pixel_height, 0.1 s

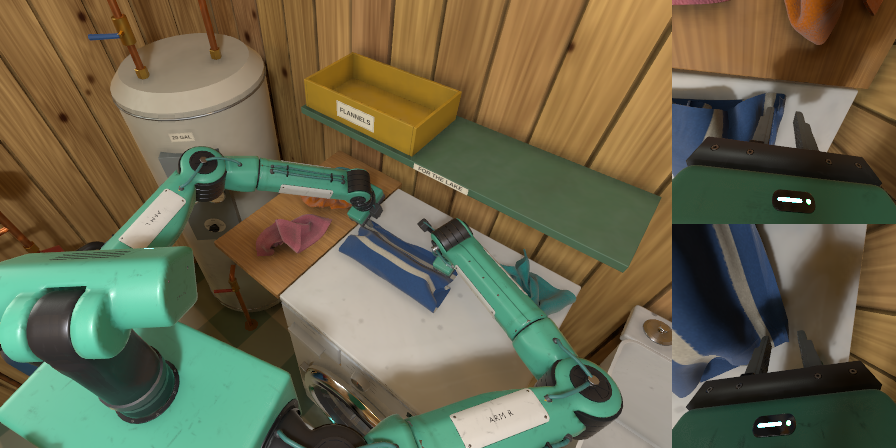R 295 866 609, 26 92 30, 59 -40 70, 39. L 87 863 781, 26 92 30, 60 -39 70, 30. Base. Camera 899, -2 75 66, 100 3 0

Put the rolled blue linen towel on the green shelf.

R452259059509500492514 L366212059505500495508 B500500500
